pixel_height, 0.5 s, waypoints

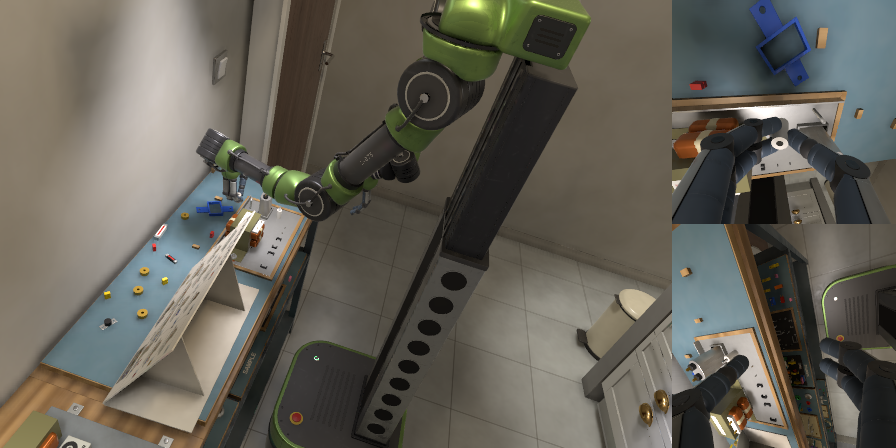R 215 879 1215, -33 94 8, 86 34 -38, 72, tips 0 -45 146, 12 44 147, -12 44 147. L -105 900 1180, 19 98 11, 33 -16 93, 4, tips 0 10 145, 12 -11 146, -12 -11 146. Base. Camera 1021, 13 62 77, 98 -21 0

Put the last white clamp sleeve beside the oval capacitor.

R343199142500500500499t500500500i500500500m500500500 L252188104491450487496t500490496i500509496m500511496 B500500500
